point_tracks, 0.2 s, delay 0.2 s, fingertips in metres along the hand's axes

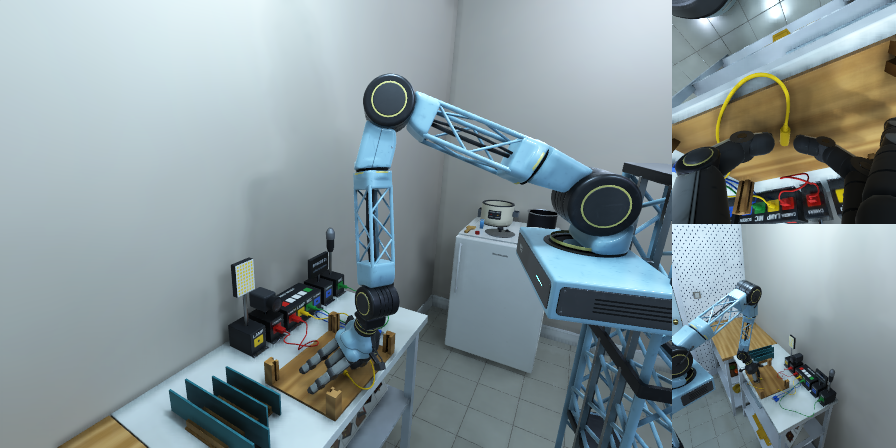R 29 408 1029, -25 80 54, -85 8 -51, 22, tips 0 -24 158, 30 125 157, 0 22 160, -30 122 159. Camera 710, 1 -96 -28
0: (357.4, 340.8, 0.964)
1: (351.6, 365.5, 1.040)
2: (339.1, 369.7, 1.018)
3 thumb: (0.000, -0.024, 0.158)
4 index: (0.030, 0.125, 0.157)
5 middle: (0.000, 0.022, 0.160)
6 ring: (-0.030, 0.122, 0.159)

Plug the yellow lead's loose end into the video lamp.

0: (357.1, 343.8, 0.967)
1: (351.3, 368.3, 1.042)
2: (338.8, 372.5, 1.020)
6 ring: (-0.030, 0.125, 0.157)
